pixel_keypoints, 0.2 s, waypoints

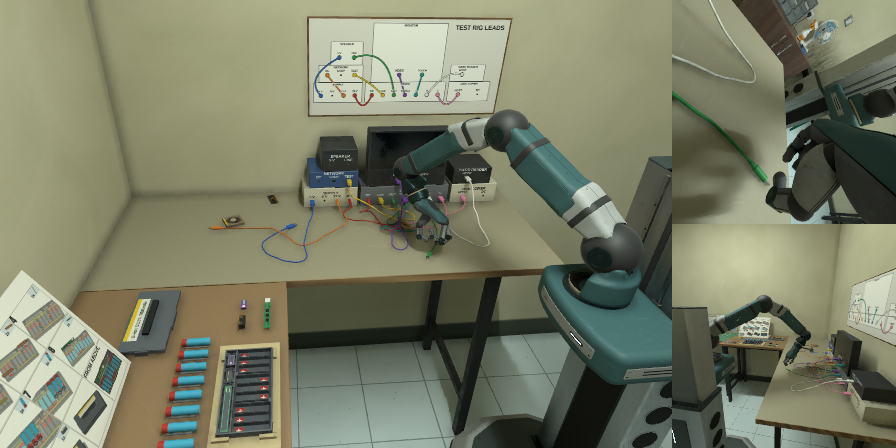R 282 62 1417, -15 96 24, 88 24 -42, 8, tips 18 30 106, 18 64 107, 7 43 75. Base. Camera 1633, 2 -86 -51

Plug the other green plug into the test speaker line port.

R600486513588541511594544514t500500499i500500500m500500500 B500500500
